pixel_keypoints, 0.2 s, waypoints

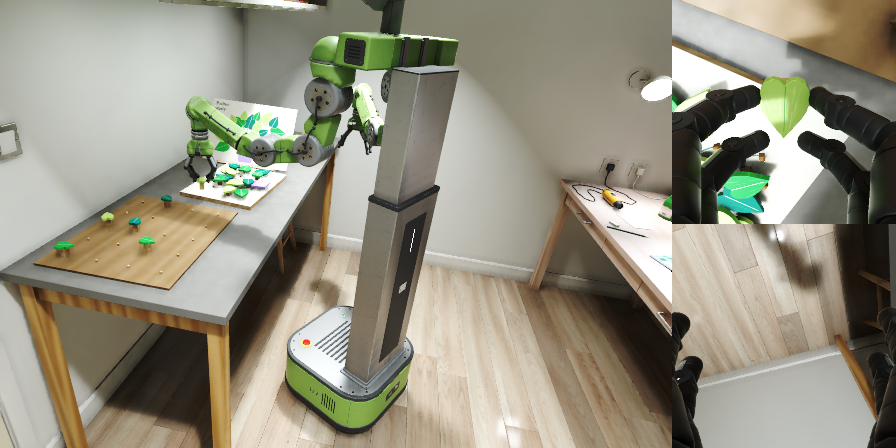R 89 -363 2000, -10 89 45, -90 -28 34, 126, tips 18 -74 147, 18 74 147, -18 74 147, -18 -74 147. L -502 -175 1572, -10 89 45, -98 -2 -18, 31, tips 18 24 147, 18 -23 147, -18 -18 145, -18 19 145. Base. Camera 714, 10 -89 -45

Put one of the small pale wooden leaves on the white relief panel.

R521348500 L366382506362427505372427507t500495499i500506499m500500500r500500500 B500500500
